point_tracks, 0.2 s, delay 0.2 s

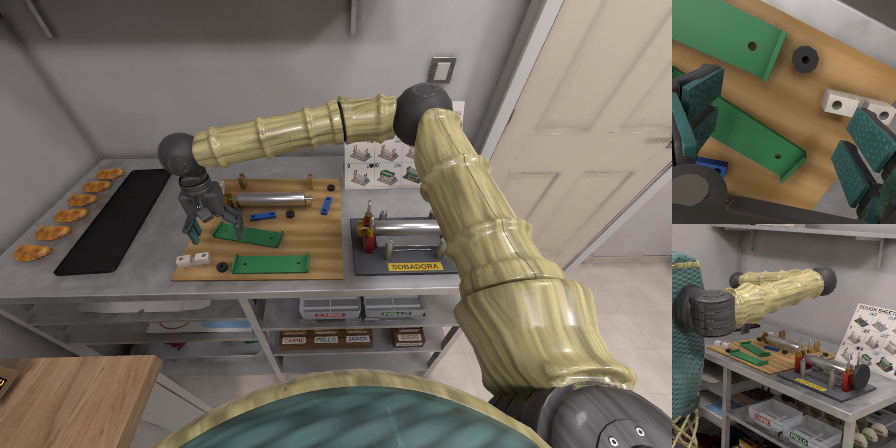R -306 25 710, 1 71 70, -99 11 -9, 96. Base. Head -19 45. Camera 1498, 0 -70 -71
0: (201.5, 196.9, 0.626)
1: (240.5, 230.2, 0.716)
2: (194.7, 235.0, 0.705)
base: (0.000, 0.000, 0.000)
head: (-0.330, 0.791)

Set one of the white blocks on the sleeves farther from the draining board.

0: (169.6, 214.0, 0.646)
1: (211.4, 243.4, 0.738)
2: (165.9, 249.7, 0.723)
